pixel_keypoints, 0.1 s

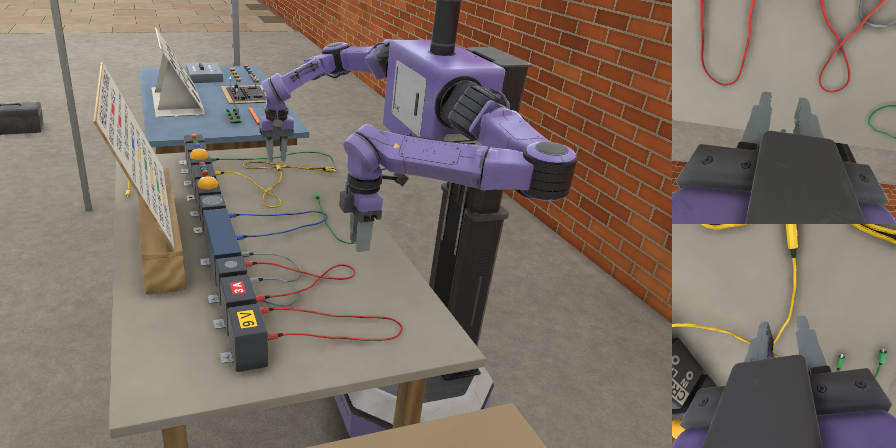R -182 -206 1815, -5 88 47, 95 -10 29, 30. L 51 36 1252, -5 88 48, -30 -47 83, 30. Base. Camera 1569, 5 -88 -47

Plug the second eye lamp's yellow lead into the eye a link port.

R441331534434387533449386533 L527446501519514500527531500 B500500500
